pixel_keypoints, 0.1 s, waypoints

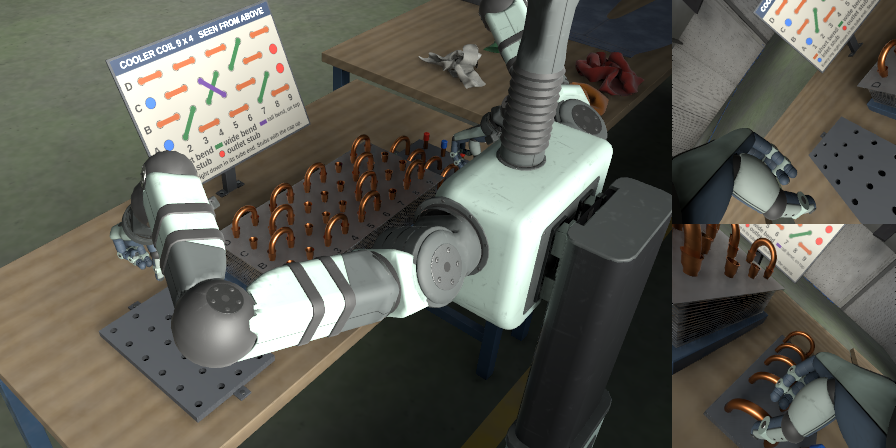R 292 -136 1608, -11 86 50, -75 -41 53, 19, tips 13 3 105, 17 35 97, 4 35 94, -8 28 56. L -300 63 1077, 0 79 62, 74 41 -53, 18, tips 13 -4 104, 16 -35 98, 4 -35 94, -8 -27 57. Base. Camera 1838, 0 -78 -63

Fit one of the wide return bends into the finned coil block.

R632350504630425502613415505t500500500i500501501m500500500r500500501 L295468499318567499302549501t500500500i500500499m500500500r500500500 B500500500
